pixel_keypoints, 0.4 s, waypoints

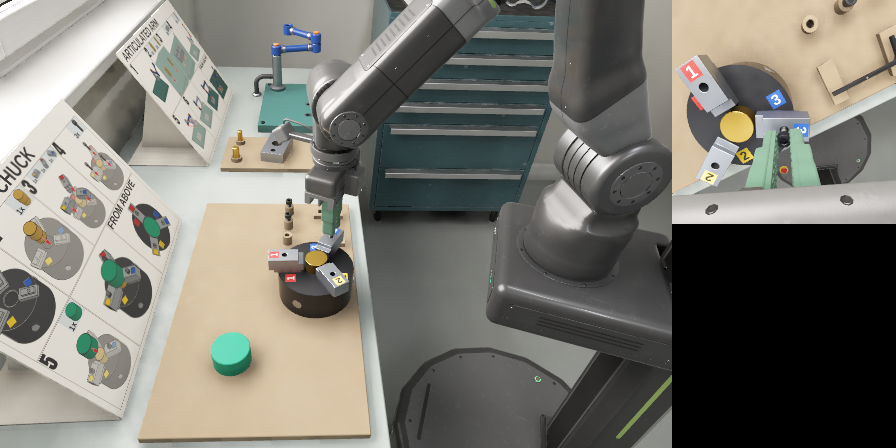R -8 0 753, -4 77 64, 37 -58 73, 11. Base. Camera 602, 4 -77 -64

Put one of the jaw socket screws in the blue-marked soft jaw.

R497414509492510514497500503 B500500500
